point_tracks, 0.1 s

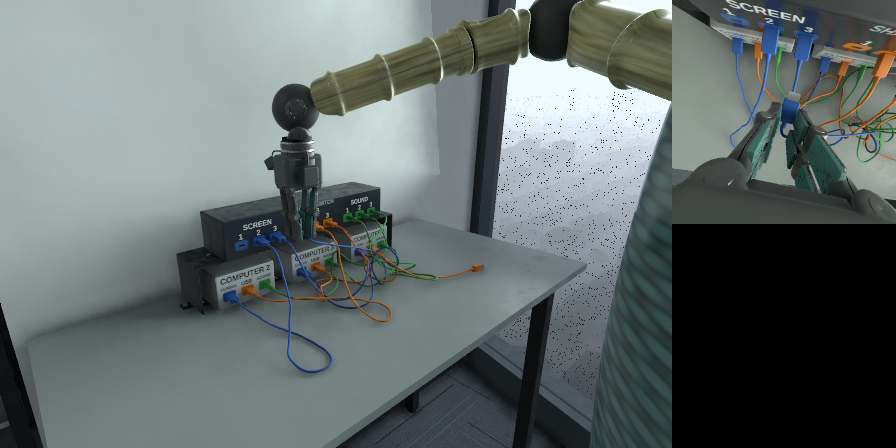R -71 8 812, 1 95 30, 83 -18 53, 18. Camera 430, -2 -95 -30
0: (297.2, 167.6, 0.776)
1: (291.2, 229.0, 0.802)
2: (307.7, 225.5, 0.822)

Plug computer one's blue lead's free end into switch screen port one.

0: (276.5, 176.1, 0.768)
1: (274.9, 237.0, 0.798)
2: (283.8, 235.0, 0.810)
